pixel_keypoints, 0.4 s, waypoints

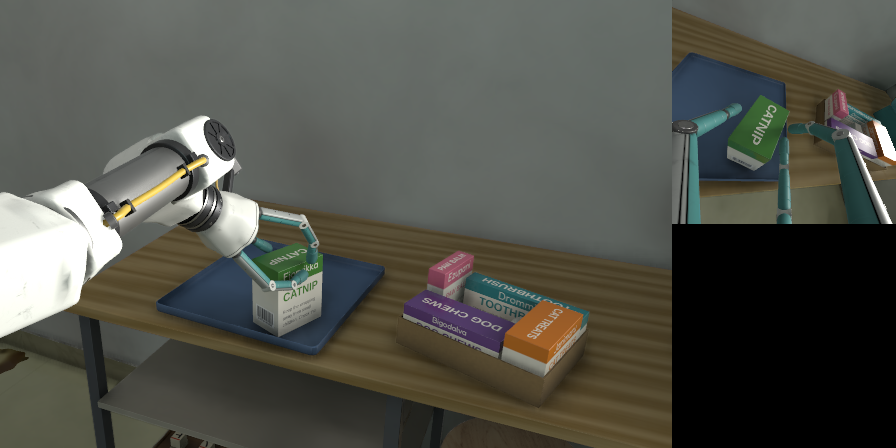R -50 59 902, 53 37 76, 72 29 -63, 57, tips 0 -79 199, 12 7 199, -11 7 200. Base. Camera 510, 4 -93 -38

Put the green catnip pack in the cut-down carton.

R412522506447553504482578507t500501500i500500500m500500500
